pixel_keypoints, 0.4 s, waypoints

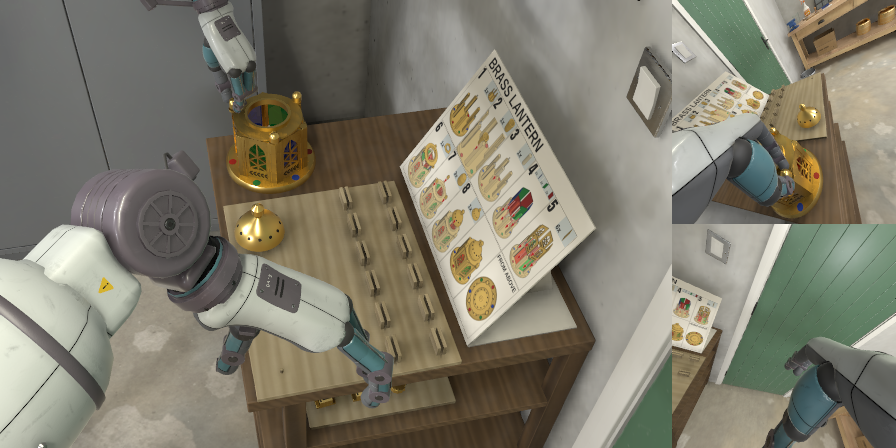R -35 142 779, -2 66 75, 99 11 -7, 119, tips 21 -14 152, 30 130 154, 6 130 155. L -191 -233 1484, -2 65 76, -67 -57 48, 3, tips 22 -42 153, 24 -74 155, 9 -55 79. Base. Camera 1109, 2 -66 -75

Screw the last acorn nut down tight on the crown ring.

R462606501395703500534727502t500500500m500500500 L393233500398308500398317500t500487496i502513496m500500500 B500500500
